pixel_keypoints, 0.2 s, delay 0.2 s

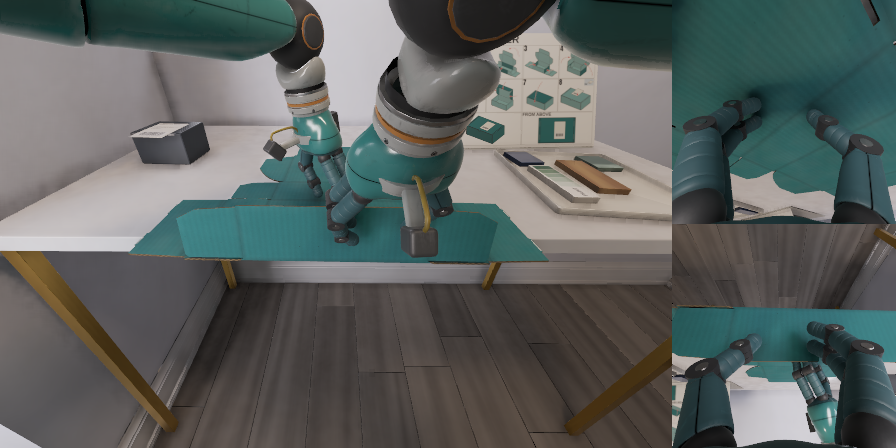R 52 3 310, -2 47 88, -100 5 -4, 50, tips 0 -34 145, 12 33 146, -12 34 147. L -13 -48 466, 16 76 63, -62 -42 67, 50, tips 0 34 145, 12 -33 146, -12 -33 147. Base. Head 0 34. Camera 242, 0 -83 -56

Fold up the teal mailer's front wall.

R555404769560488684514491687t500500500i500500500m500498500 L477376527480462523504484516t500501502i500500502m500500500 E500500
